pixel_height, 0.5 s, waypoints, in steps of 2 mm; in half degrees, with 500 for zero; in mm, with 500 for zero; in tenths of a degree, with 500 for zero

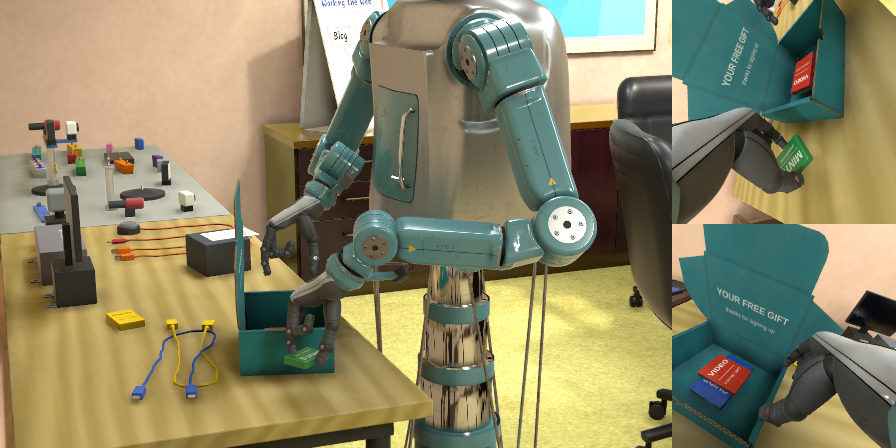R -94 515 1874, 2 92 -39, -100 -1 -7, 45, tips 15 6 124, 15 88 125, 6 43 74. L -57 571 1576, -18 96 -23, 79 0 -61, 26, tips 14 -18 125, 15 -73 125, 6 -45 65. Base. Camera 1416, 0 23 97, 100 2 0

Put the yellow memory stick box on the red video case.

R269253453514493504501t500500500i500500500m500500500 L305351422500500500485t501494499i500506499m500500500 B500500500
